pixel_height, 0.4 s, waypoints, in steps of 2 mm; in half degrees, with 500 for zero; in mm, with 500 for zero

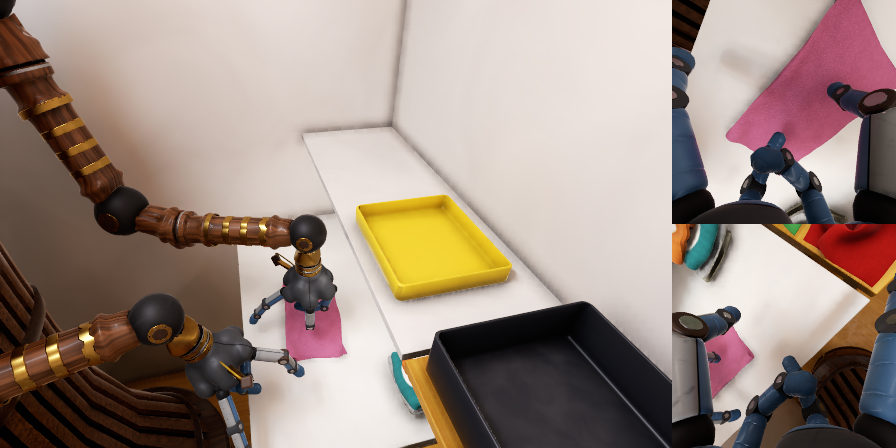R -139 728 424, 47 88 12, -87 48 -9, 81, tips 0 -91 179, 153 0 150, 0 10 179, 26 0 114. L -48 773 632, 0 100 1, -10 -1 99, 81, tips 0 91 179, 139 0 161, 0 -10 179, 26 0 113. Camera 1615, 2 59 81, 100 -3 0

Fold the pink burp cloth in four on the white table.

R240392438502500493499t500500500i500500500m500500500r500500500 L309321416499495500499t500500500i500500499m500500500r499500500
